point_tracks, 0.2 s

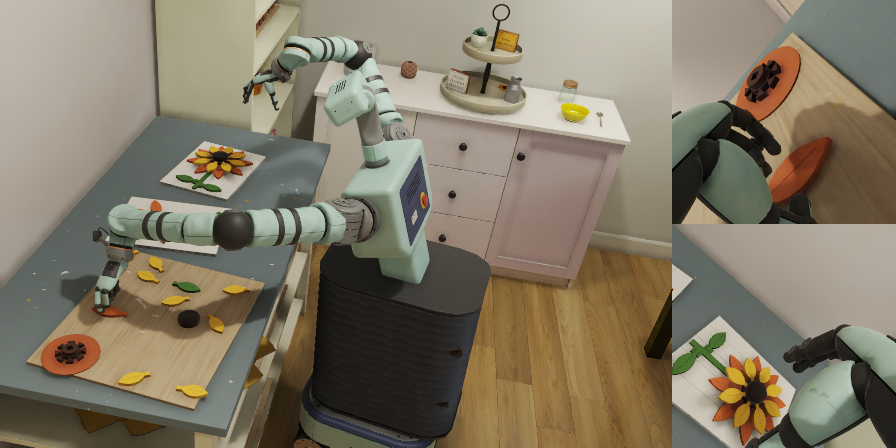R -220 -353 2051, -10 83 56, -94 -26 23, 81, tips 13 -10 103, 18 89 104, 3 90 105. L -545 194 1674, -10 83 55, 17 -53 83, 25, tips 13 -13 91, 13 -66 92, 5 -37 62. Base. Camera 1173, 10 -82 -56
0: (261.7, 63.7, 1.984)
1: (275.8, 106.5, 2.040)
2: (244.6, 98.9, 2.063)
3: (0.013, -0.010, 0.103)
4: (0.018, 0.089, 0.104)
5: (0.003, 0.090, 0.105)
10: (103.4, 263.9, 1.608)
11: (111.8, 298.0, 1.693)
12: (103.5, 309.8, 1.655)
13: (0.013, -0.013, 0.091)
14: (0.013, -0.066, 0.092)
15: (0.005, -0.037, 0.062)
base: (0.000, 0.000, 0.000)

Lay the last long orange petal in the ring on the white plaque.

0: (261.6, 63.8, 1.985)
1: (275.8, 106.5, 2.040)
2: (244.6, 98.9, 2.063)
10: (102.4, 267.4, 1.602)
11: (110.4, 301.6, 1.687)
12: (102.5, 313.5, 1.649)
base: (0.000, 0.000, 0.001)
